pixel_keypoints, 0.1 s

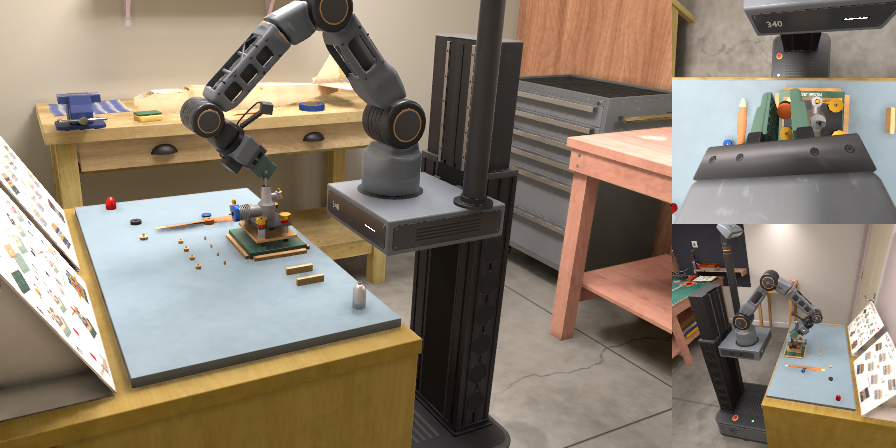R -154 -119 1408, 59 49 65, 59 29 -76, 18. Base. Camera 550, 2 -94 -34

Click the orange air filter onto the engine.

R391370497427416493432419502 B500500500
